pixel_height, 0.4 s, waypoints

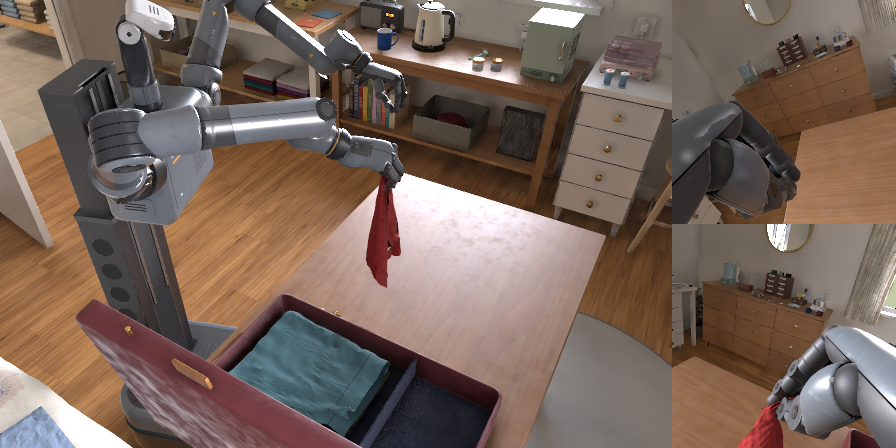R 106 654 1007, 40 85 34, 88 -26 -40, 0, tips 13 45 122, 24 49 124, 6 52 127, -13 48 121. L 149 712 1424, 25 92 -29, -94 30 13, 0, tips 15 -42 122, 24 -52 125, 6 -52 125, -13 -51 121. Base. Camera 1054, -1 62 79, 100 2 0

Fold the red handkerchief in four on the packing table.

R396158425512490496500t509528485i498480490m500485492r500501500 L393107343t501499499i500501500m500501499r500500500 B500500500
